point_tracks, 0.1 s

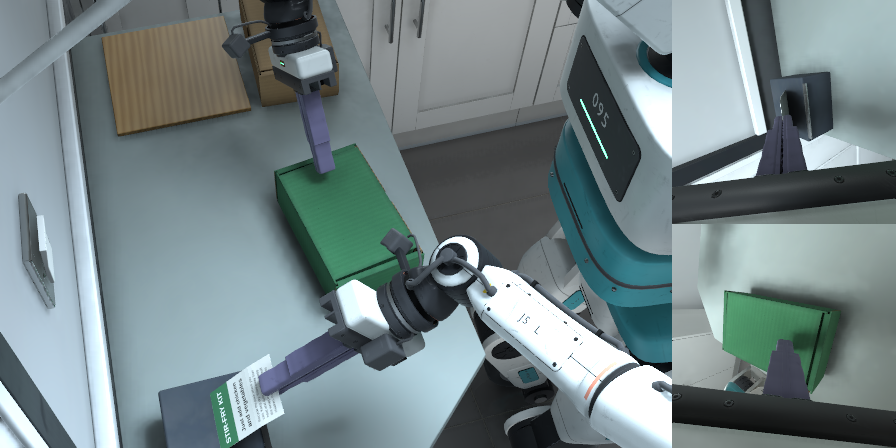R -17 -87 1186, 21 89 40, -36 -31 88, 0. L -71 180 951, -79 51 34, 55 36 75, 0. Base. Camera 1931, 0 -59 -81
0: (303.6, 80.0, 1.138)
1: (325.5, 163.3, 1.177)
2: (320.6, 159.8, 1.194)
10: (357.6, 332.5, 0.911)
11: (278.0, 383.8, 0.958)
12: (267.1, 379.8, 0.943)
base: (0.000, 0.000, 0.000)

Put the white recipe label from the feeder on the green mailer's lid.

0: (303.9, 79.8, 1.138)
1: (325.7, 163.1, 1.177)
2: (320.8, 159.6, 1.195)
10: (373.3, 309.7, 0.891)
11: (292.3, 364.3, 0.939)
12: (280.7, 359.7, 0.923)
